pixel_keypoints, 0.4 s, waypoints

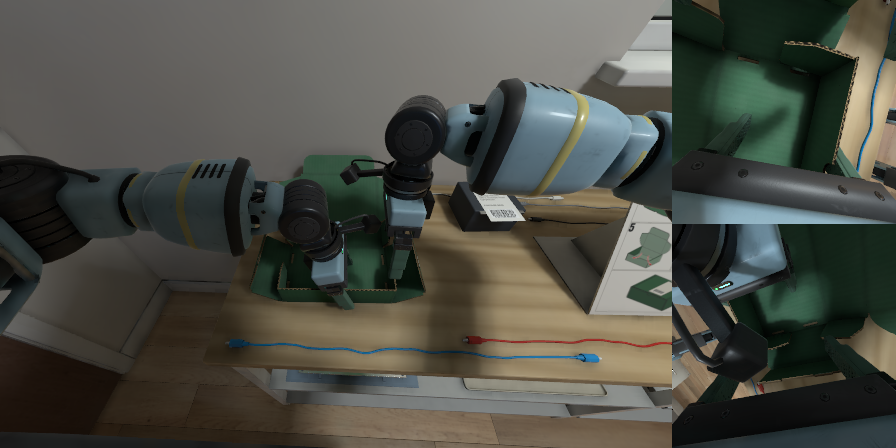R 103 41 436, 0 77 64, 10 -63 77, 107. L 23 116 486, 33 65 69, -2 73 -68, 88. Base. Camera 455, 0 -67 -74

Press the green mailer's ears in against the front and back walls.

R560407651553522618548466612 L490536531511627513510555525 B500500500
